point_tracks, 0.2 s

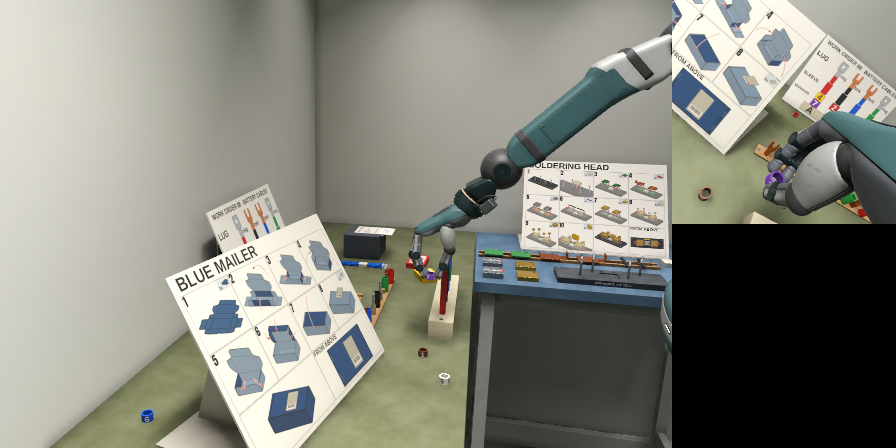R 187 93 1113, -4 99 15, -93 -10 36, 10, tips 15 34 124, 24 59 125, 6 59 125. Base. Camera 1339, 0 -97 -25
0: (434.8, 209.7, 1.095)
1: (438.1, 271.3, 1.108)
2: (422.9, 269.4, 1.118)
3: (0.015, 0.034, 0.124)
4: (0.024, 0.059, 0.125)
5: (0.006, 0.059, 0.125)
base: (0.000, 0.000, 0.000)

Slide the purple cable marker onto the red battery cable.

0: (444.7, 193.7, 1.129)
1: (444.7, 253.4, 1.143)
2: (435.0, 252.1, 1.152)
3: (0.017, 0.046, 0.121)
4: (0.023, 0.054, 0.124)
5: (0.006, 0.054, 0.123)
